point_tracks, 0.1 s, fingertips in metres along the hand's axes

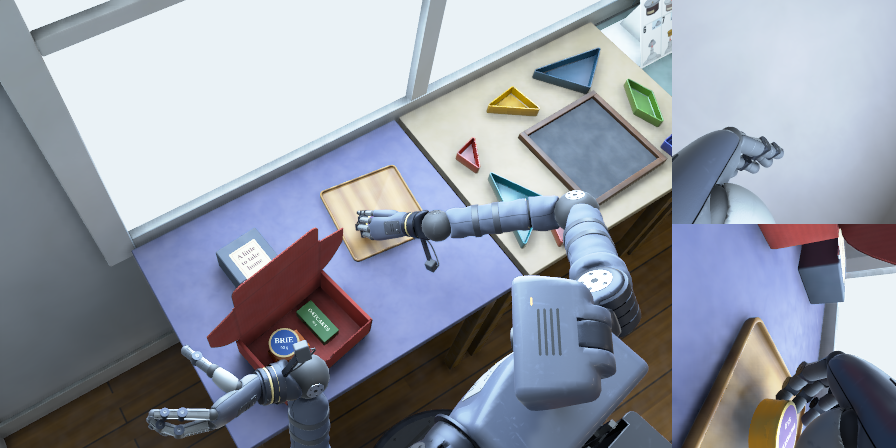R 105 3 1793, -17 -18 97, -97 18 -14, 48, tips 16 15 124, 21 78 125, 4 78 125, -13 72 122, -27 88 109. L -252 247 1065, -93 -37 -2, 27 -71 66, 96, tips 15 12 123, 21 -106 124, 4 -106 125, -13 -107 122, -28 -104 102. Base. Camera 1603, 3 -49 -87
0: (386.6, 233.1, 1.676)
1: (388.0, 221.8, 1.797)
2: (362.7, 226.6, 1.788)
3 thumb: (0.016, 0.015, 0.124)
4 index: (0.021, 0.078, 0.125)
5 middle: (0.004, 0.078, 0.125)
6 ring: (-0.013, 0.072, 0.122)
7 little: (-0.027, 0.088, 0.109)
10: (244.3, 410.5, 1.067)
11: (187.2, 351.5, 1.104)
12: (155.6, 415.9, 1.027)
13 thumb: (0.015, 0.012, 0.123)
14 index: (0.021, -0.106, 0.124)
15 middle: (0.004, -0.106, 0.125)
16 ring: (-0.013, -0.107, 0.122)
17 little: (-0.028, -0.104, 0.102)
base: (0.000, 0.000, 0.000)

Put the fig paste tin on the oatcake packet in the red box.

0: (388.4, 230.8, 1.641)
1: (387.0, 220.1, 1.761)
2: (366.8, 223.9, 1.754)
3 thumb: (0.016, 0.026, 0.123)
4 index: (0.021, 0.071, 0.124)
5 middle: (0.004, 0.074, 0.125)
7 little: (-0.027, 0.089, 0.109)
10: (244.3, 410.8, 1.067)
11: (187.2, 351.7, 1.103)
12: (155.6, 416.1, 1.027)
base: (0.000, 0.000, 0.001)
